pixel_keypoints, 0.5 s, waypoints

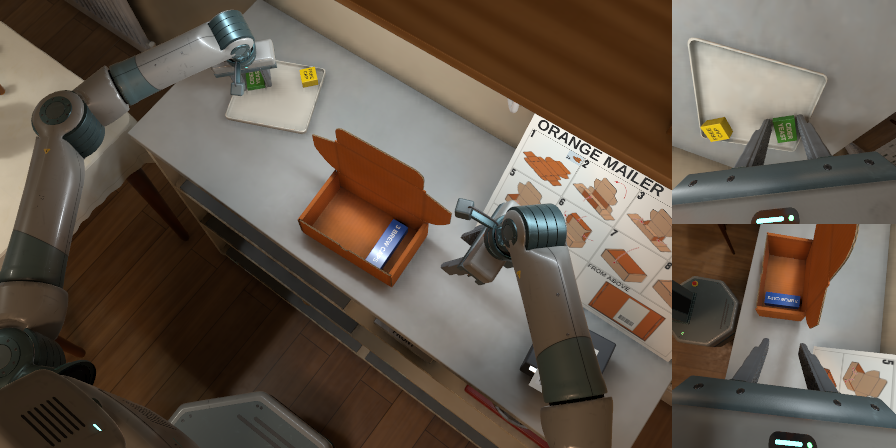R 216 52 1169, -22 16 96, 58 -77 26, 55. L -182 -318 1503, 5 14 99, -99 16 3, 48. Base. Camera 1263, -9 -39 -92

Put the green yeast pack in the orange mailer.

R651529500 L409258500408291500429285501 B500500500
